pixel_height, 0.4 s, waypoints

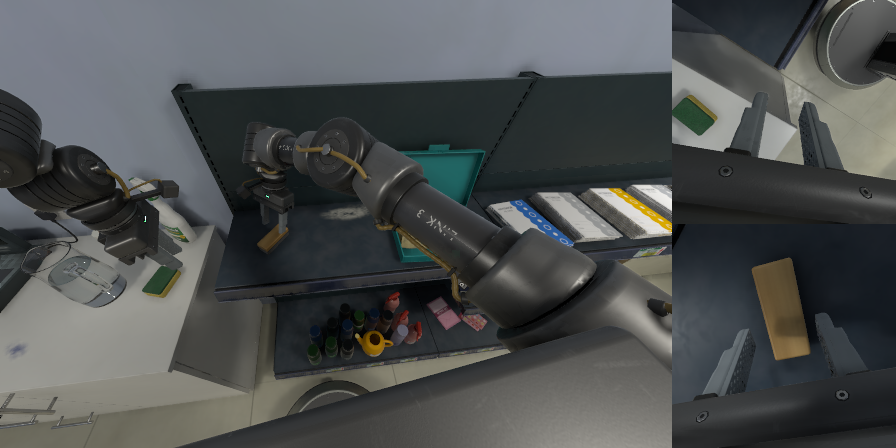R -187 509 446, -15 96 -24, -84 1 54, 56. L -334 391 255, 13 99 6, 44 0 -90, 30. Base. Head -12 49. Camera 578, 0 75 66, 100 0 0

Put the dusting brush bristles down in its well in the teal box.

R273233033500500500503 L173255187 B500500500
